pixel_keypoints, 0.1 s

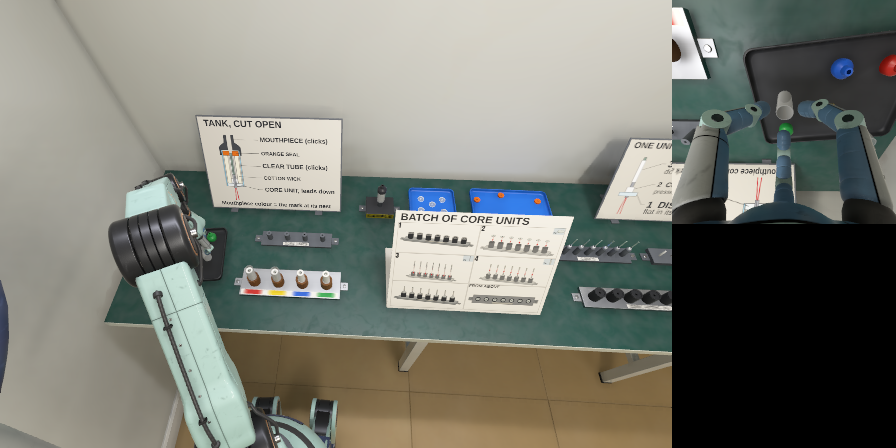R -393 65 1055, 2 55 84, -84 -44 31, 38, tips 0 -27 147, 23 14 147, -23 13 147. Base. Camera 996, -2 -54 -84

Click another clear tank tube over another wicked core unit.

R350498504373540502357524505t500500500i500500500m500501500 B500500500
